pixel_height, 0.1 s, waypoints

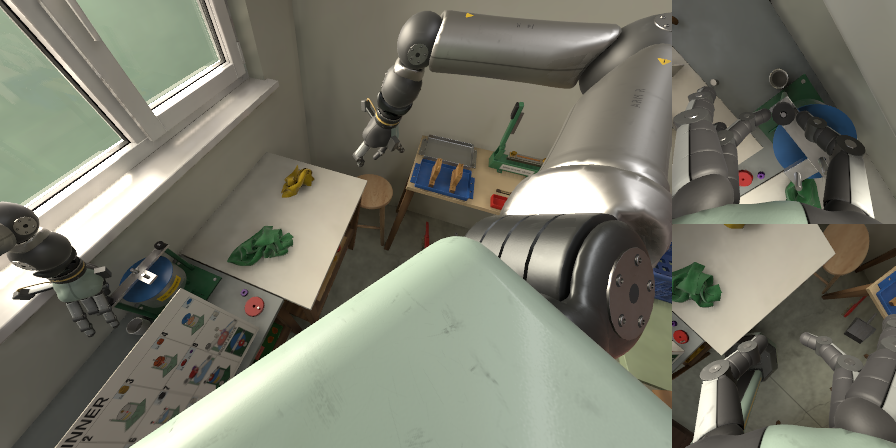R 98 446 522, -13 97 22, 85 0 53, 37, tips 0 -28 145, 23 102 129, 0 26 146, -23 102 129. L -626 620 162, -22 96 -15, -46 3 89, 29, tips 0 24 144, 23 -81 144, 0 -23 146, -23 -79 145. Base. Camera 837, 0 84 55, 100 0 0

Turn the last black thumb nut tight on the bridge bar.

R368158391500502500499t500499500i500500500m500500500r500499500 L103298215499448501502t500501501i500481488m500499500r500484490 B500500499
